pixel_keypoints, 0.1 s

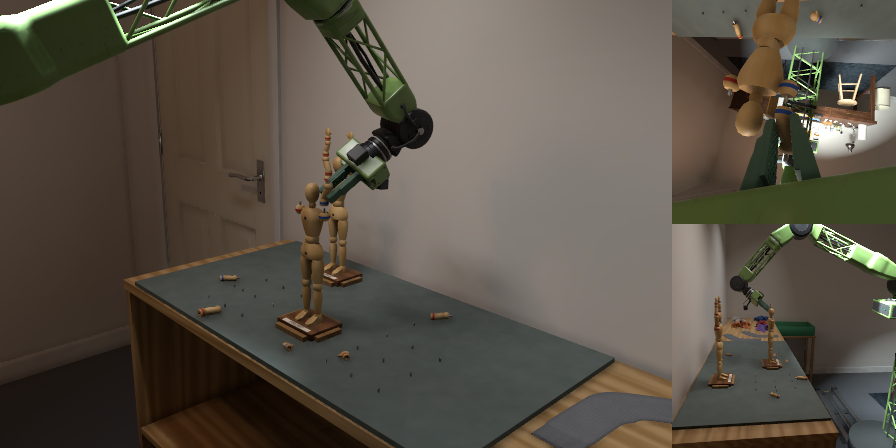R -26 -55 1357, -74 66 -14, 61 57 -56, 16. Base. Camera 1487, 1 -96 -28

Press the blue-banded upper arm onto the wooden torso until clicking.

R528408501485460498490468505 B500500500
